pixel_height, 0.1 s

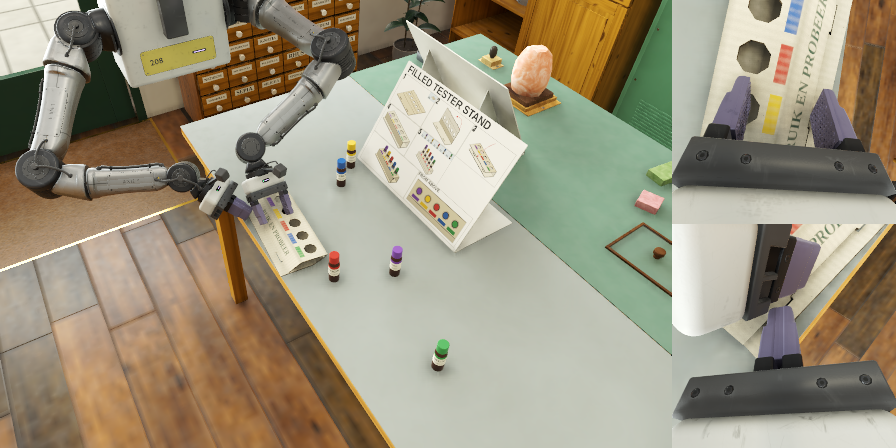R -217 964 974, 85 48 -23, -26 0 -97, 0. L -140 954 957, 36 70 -62, -86 -2 -52, 61. Base. Camera 986, 1 72 70, 100 -1 0

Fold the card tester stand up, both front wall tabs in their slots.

R245213015500500501500 L275214029500500501499 B500500500
